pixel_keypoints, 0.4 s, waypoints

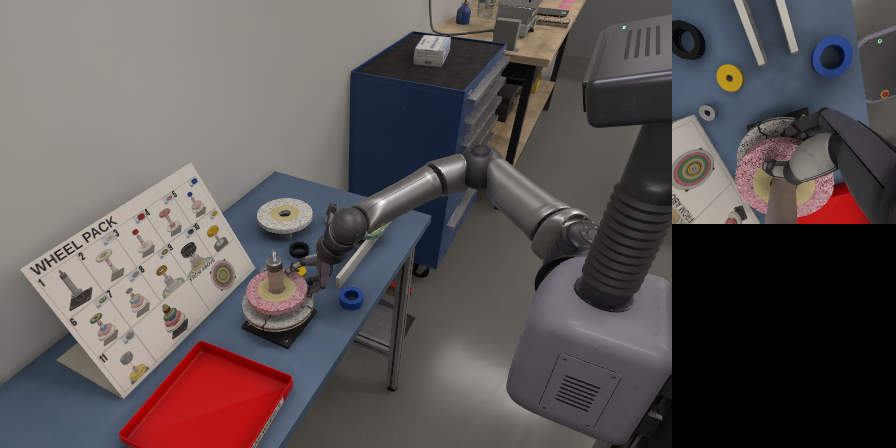R -92 114 1051, -90 25 36, 40 77 49, 20, tips 13 23 105, 17 55 106, 3 56 105, -10 57 102. Base. Camera 806, 0 -81 -59

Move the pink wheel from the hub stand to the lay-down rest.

R507559502454570504460585499t500505500i500498500m500493500r500492500 B500500500
